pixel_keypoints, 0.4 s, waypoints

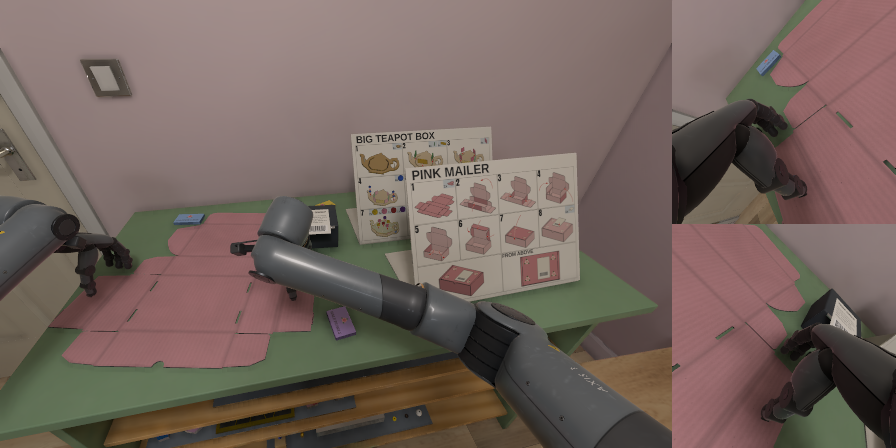R -98 125 629, 6 89 46, -13 -45 89, 80, tips 17 -2 124, 28 94 124, 6 95 124, -17 96 121. L -519 118 630, -5 89 45, -2 45 -89, 80, tips 17 2 123, 28 -95 124, 6 -95 125, -17 -96 121. Base. Camera 1291, 0 -82 -57

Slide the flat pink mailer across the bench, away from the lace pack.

R449519508456608508456566507t500501501i500500500m500499500r500500500 L257513508256604503291560512t500500501i500500500m500500500r500500500 B500500500
